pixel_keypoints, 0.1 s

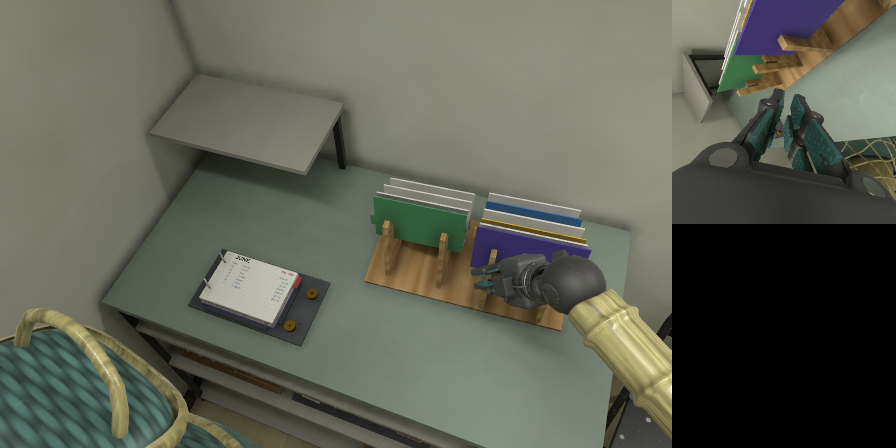R 285 98 1008, -25 4 97, 21 98 1, 12. Base. Camera 1213, -11 -58 -80

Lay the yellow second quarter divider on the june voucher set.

R681537500654535504658560499 B500500500
